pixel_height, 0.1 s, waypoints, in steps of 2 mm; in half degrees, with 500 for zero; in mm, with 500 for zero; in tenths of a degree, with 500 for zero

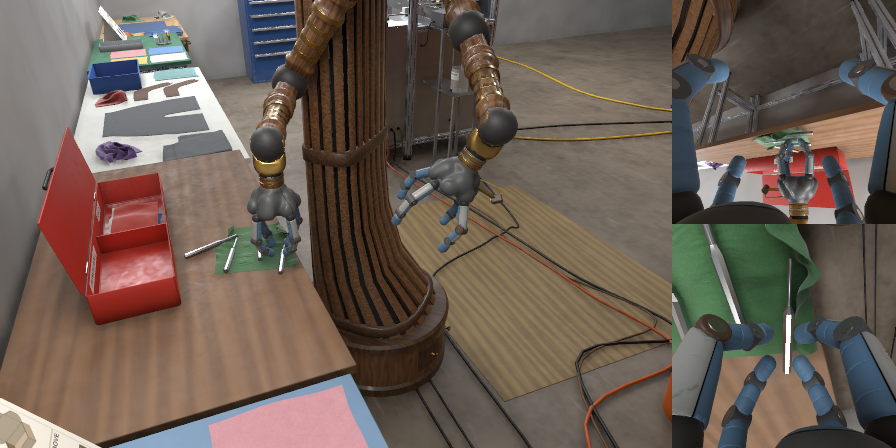R -171 702 1087, 0 100 0, 72 0 -69, 39, tips 0 -30 178, 29 0 177, 0 29 177, -28 0 177. L 192 616 1057, -51 86 10, 45 37 -81, 160, tips 0 89 179, 90 0 179, 0 -90 179, -90 0 179. Base. Camera 1599, -2 51 86, 100 3 0

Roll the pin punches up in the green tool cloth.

R280249444500501500501t500500501i502500501m500502501r498500501 L422218492500500500499t500501500i501500499m500500500r500500499 B500500500
